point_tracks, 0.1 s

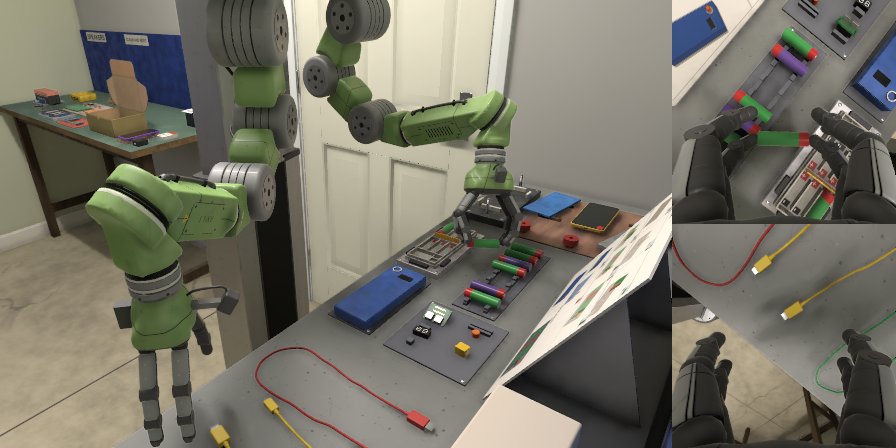R -196 209 627, 7 90 44, 10 43 -90, 126, tips 18 -74 147, 18 74 147, -18 74 147, -18 -74 147. L 303 29 985, -5 100 2, -100 -5 6, 59, tips 18 38 146, 18 -37 146, -18 -39 147, -18 39 147. Base. Camera 537, -3 -90 -44
0: (162.2, 308.2, 0.574)
1: (192.3, 347.3, 0.692)
2: (171.0, 430.7, 0.561)
3: (0.018, -0.074, 0.147)
4: (0.018, 0.074, 0.147)
5: (-0.018, 0.074, 0.147)
6: (-0.018, -0.074, 0.147)
10: (487.8, 178.0, 0.982)
11: (464.7, 236.2, 0.987)
12: (504.3, 238.2, 0.983)
13: (0.018, 0.038, 0.146)
14: (0.018, -0.037, 0.146)
15: (-0.018, -0.039, 0.147)
16: (-0.018, 0.039, 0.147)
base: (0.000, 0.000, 0.000)

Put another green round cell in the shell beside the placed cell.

0: (162.1, 307.9, 0.575)
1: (192.2, 347.3, 0.692)
2: (170.9, 430.4, 0.561)
10: (480.9, 174.8, 0.998)
11: (461.8, 233.2, 0.997)
12: (499.0, 233.1, 1.004)
14: (0.018, -0.038, 0.146)
15: (-0.018, -0.033, 0.146)
16: (-0.018, 0.033, 0.146)
